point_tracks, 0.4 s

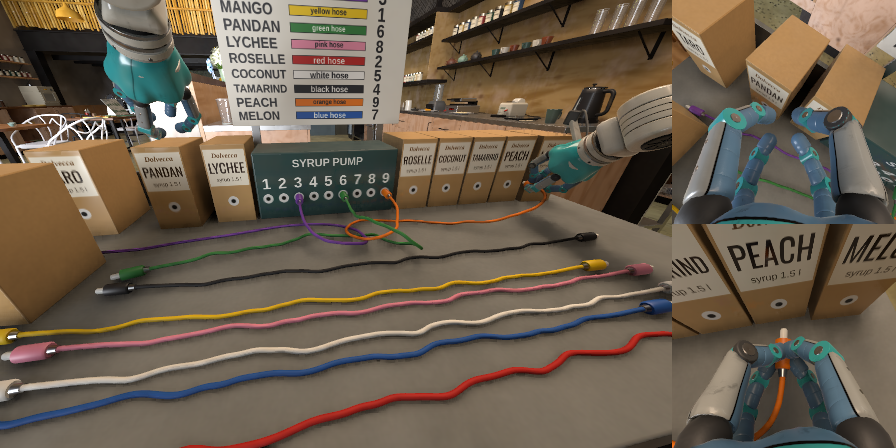R 456 -98 550, -1 23 97, 69 70 -17, 6, tips 0 -4 120, 6 0 121, 0 15 121, -18 0 122. L -262 -159 368, -42 30 86, 13 -92 38, 25, tips 0 19 123, 19 0 123, 0 -19 123, -20 0 124. Base. Head -20 27. Camera 248, 0 -89 -46
0: (588.5, 152.9, 0.433)
1: (529.7, 176.2, 0.552)
2: (539.1, 183.9, 0.548)
3: (0.000, -0.004, 0.120)
4: (0.006, 0.000, 0.121)
5: (0.000, 0.015, 0.121)
6: (-0.018, 0.000, 0.122)
10: (142.5, 46.3, 0.265)
11: (169.6, 108.3, 0.377)
12: (157.8, 130.5, 0.360)
13: (0.000, 0.019, 0.123)
14: (0.019, 0.000, 0.123)
15: (0.000, -0.019, 0.123)
16: (-0.020, 0.000, 0.124)
base: (0.000, 0.000, 0.000)
head: (-0.356, 0.478)

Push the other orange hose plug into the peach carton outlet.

0: (592.6, 156.6, 0.449)
1: (528.0, 178.9, 0.564)
2: (534.7, 184.2, 0.564)
3: (0.000, 0.012, 0.108)
4: (-0.020, 0.000, 0.099)
5: (0.000, -0.012, 0.102)
6: (0.012, 0.001, 0.103)
10: (142.6, 46.4, 0.265)
11: (169.6, 108.4, 0.377)
12: (157.9, 130.5, 0.360)
15: (0.000, -0.020, 0.124)
16: (-0.019, 0.000, 0.124)
